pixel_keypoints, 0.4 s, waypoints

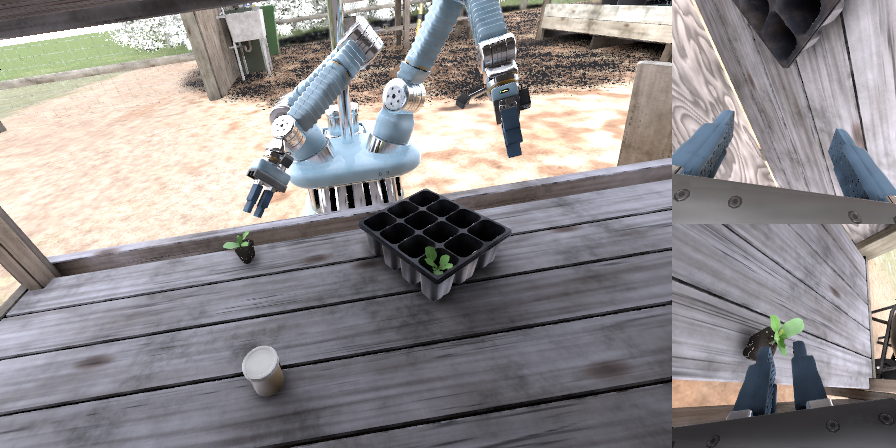R -208 -35 798, -37 91 -15, -67 -38 -64, 20. L 395 -174 699, 11 98 -14, 49 7 87, 94. Camera 931, -12 -80 -59

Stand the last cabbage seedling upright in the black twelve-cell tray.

R429445497417513498404504498 L666307500
